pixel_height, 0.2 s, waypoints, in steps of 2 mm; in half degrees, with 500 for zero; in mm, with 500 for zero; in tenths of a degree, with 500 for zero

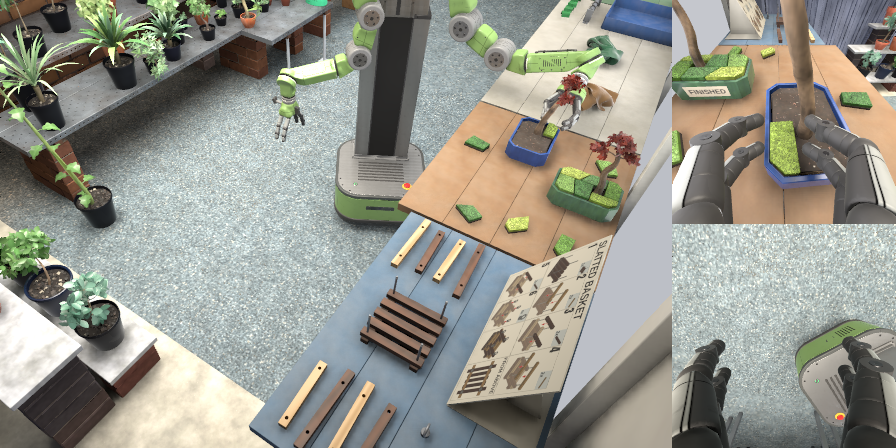R -176 1310 1788, 0 100 0, 55 0 84, 126, tips 18 -74 147, 18 74 147, -18 74 147, -18 -74 147. L 763 937 1354, -51 51 -69, -80 1 59, 44, tips 18 30 147, 18 -30 146, -18 -31 146, -18 30 146. Base. Camera 1854, 2 73 68, 100 -2 0

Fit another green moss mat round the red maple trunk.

R289129272t500500500i500500500m500500500r500500500 L553112470501499500519t500511500i500489500m500489500r500511500 B500500500
